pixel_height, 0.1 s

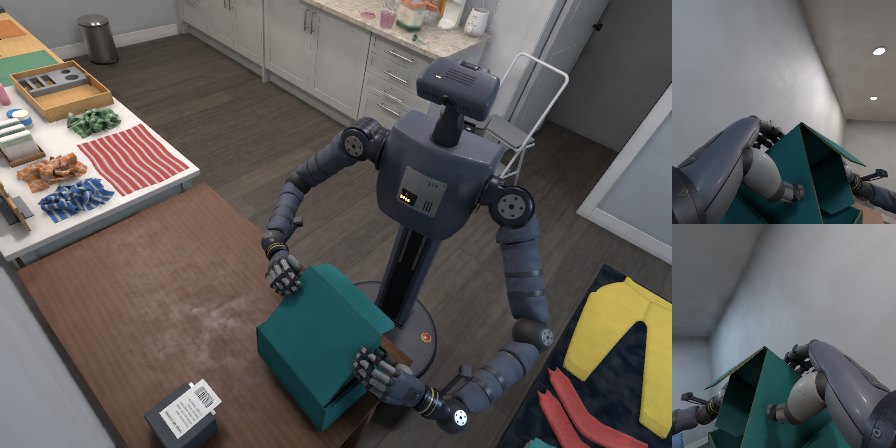R 7 833 600, 68 12 -73, -43 -73 -53, 62, tips 14 9 125, 21 87 126, 4 86 126, -13 84 122, -27 82 109. L 172 834 424, -68 12 72, 55 73 40, 73, tips 16 -3 124, 21 -91 126, 4 -91 125, -12 -92 122, -28 -92 108. Base. Camera 1057, 8 71 70, 99 -11 0

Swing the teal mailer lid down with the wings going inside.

R302284223500501499502t501498500i500502500m500501500r500502500l500502500 L371352223500500500510t501509500i500491500m500492500r499492500l500493497 B500500500
